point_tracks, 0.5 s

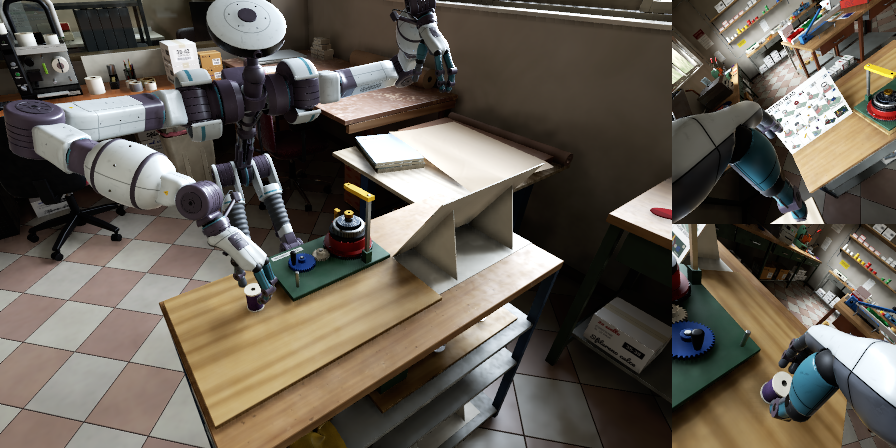R -205 158 960, -1 83 56, 81 33 -49, 58, tips 21 19 154, 34 97 155, 9 97 155. L 306 -465 1264, 0 83 56, -49 -49 72, 119, tips 21 14 152, 30 -130 154, 6 -130 154. Base. Camera 746, 0 -83 -56
0: (246.7, 248.3, 0.894)
1: (241.6, 280.3, 0.979)
2: (263.6, 293.3, 0.941)
3: (0.021, 0.019, 0.154)
4: (0.034, 0.097, 0.155)
5: (0.009, 0.097, 0.155)
10: (433.8, 40.7, 1.197)
11: (414.9, 76.2, 1.314)
12: (443.2, 85.8, 1.214)
13: (0.021, 0.014, 0.152)
14: (0.030, -0.130, 0.154)
15: (0.006, -0.130, 0.154)
base: (0.000, 0.000, 0.000)

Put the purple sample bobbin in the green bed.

0: (246.5, 249.1, 0.896)
1: (242.9, 281.9, 0.979)
2: (262.1, 293.2, 0.946)
3: (0.021, 0.024, 0.154)
4: (0.034, 0.092, 0.155)
5: (0.009, 0.092, 0.155)
10: (433.7, 40.7, 1.197)
11: (414.9, 76.2, 1.314)
12: (443.2, 85.7, 1.214)
